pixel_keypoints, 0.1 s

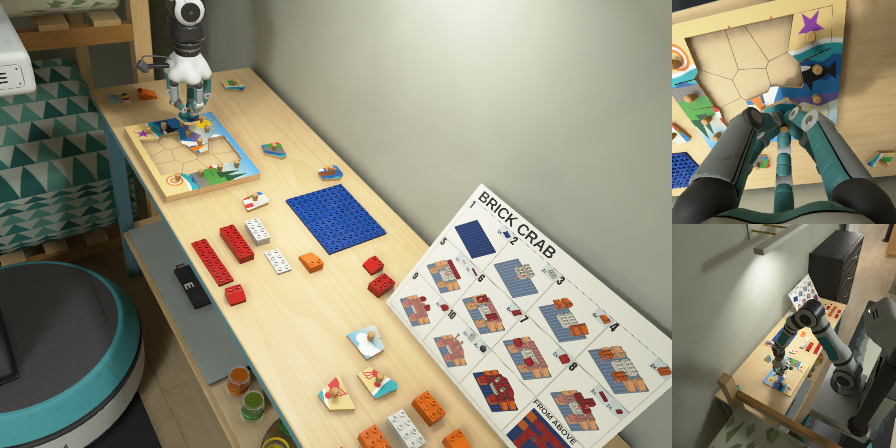R -357 -277 1252, -16 73 67, 50 -52 69, 8, tips 0 -11 146, 11 -3 148, 7 10 146, -7 10 147, -11 -4 147. Base. Camera 792, 16 -73 -67

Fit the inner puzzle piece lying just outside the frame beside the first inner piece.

R342268497341339500347334495t500510494i483505490m492488491r510486490l516505490 B500500500
